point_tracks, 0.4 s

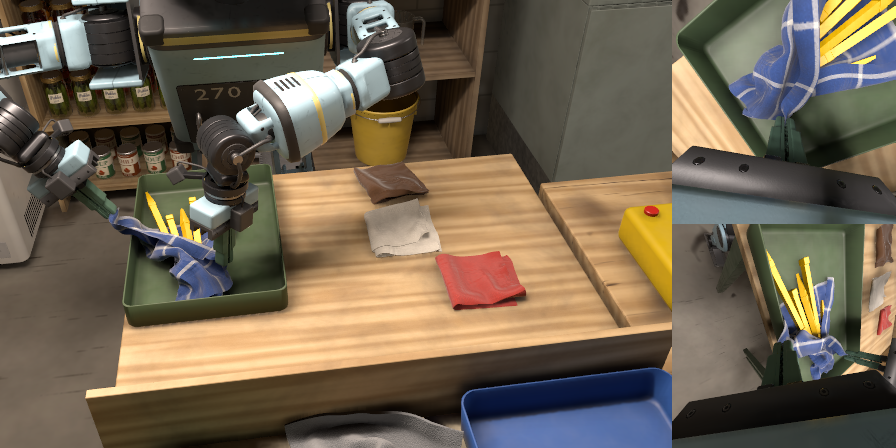R -398 -26 1229, 56 60 57, 82 -52 -26, 2. L -184 53 1164, -10 81 58, 55 -44 71, 2. Base. Camera 832, -1 -78 -62
0: (51.3, 163.3, 1.161)
1: (101.4, 211.3, 1.232)
2: (110.5, 204.8, 1.226)
10: (224.1, 194.1, 1.095)
11: (227.7, 251.9, 1.172)
12: (218.8, 258.2, 1.156)
base: (0.000, 0.000, 0.000)

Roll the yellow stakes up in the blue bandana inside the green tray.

0: (52.0, 160.8, 1.164)
1: (101.1, 209.3, 1.236)
2: (110.1, 203.1, 1.231)
10: (211.4, 182.3, 1.066)
11: (207.8, 245.0, 1.136)
12: (197.8, 248.9, 1.121)
